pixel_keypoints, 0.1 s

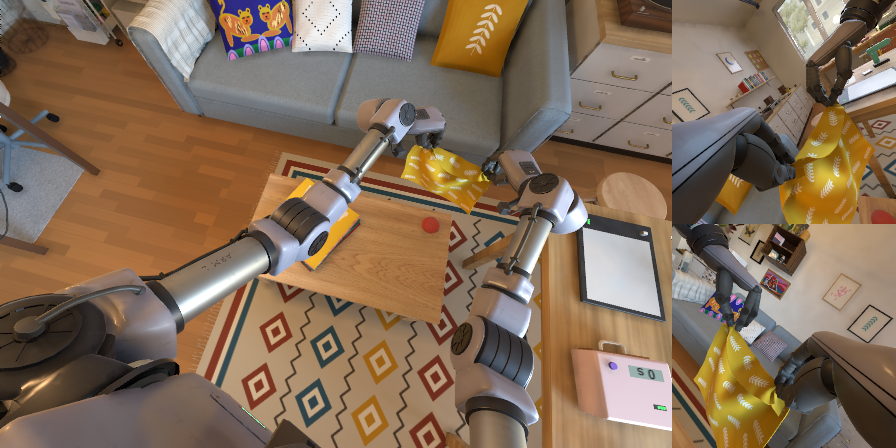R 398 -137 726, -8 -4 100, -7 -100 -5, 0, tips 15 45 121, 21 54 124, 5 56 125, -11 51 122, -29 52 110. L 266 -220 759, 40 26 88, -87 41 28, 0, tips 14 -36 125, 21 -50 125, 5 -48 126, -11 -47 122, -28 -48 109. Base. Camera 1607, 0 -36 -93

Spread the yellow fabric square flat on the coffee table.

R677417533645436528645419527t501507497i500495498m500498499r500501500l500500500 L587350532t503480493i499512495m500506497r500499500l500500500 B500500500
